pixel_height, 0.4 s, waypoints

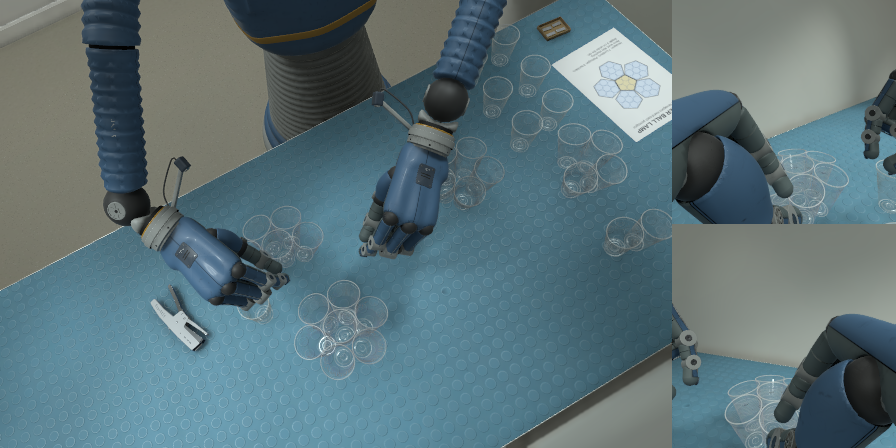R -241 974 341, 61 79 3, 46 -32 -82, 0, tips 27 55 196, 30 91 198, 11 70 117, -18 65 104. L -53 972 402, -52 80 -29, -4 32 95, 2, tips 27 -53 197, 30 -93 199, 11 -70 117, -18 -65 104. Camera 1134, -11 90 41, 99 12 0

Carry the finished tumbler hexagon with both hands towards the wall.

R291288148495492507508t499495502i498508502m500500502r500500502 L346265151499505494506t499503501i499494501m500500503r500500503
